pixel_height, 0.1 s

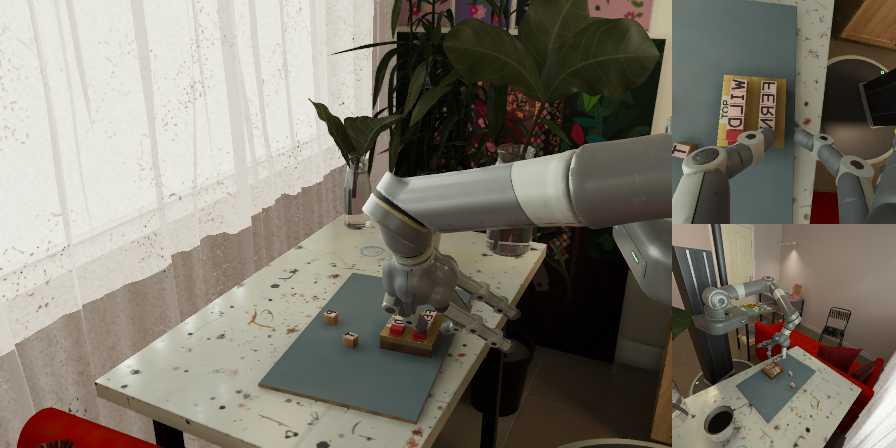R 146 546 918, 23 88 41, 92 -6 -39, 21, tips 0 -22 174, 30 125 157, 0 23 178, -30 125 157. Camera 615, -1 37 93, 100 2 0

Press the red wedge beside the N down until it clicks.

R433328059498500498508t500492504i500499500m500500500r500500500
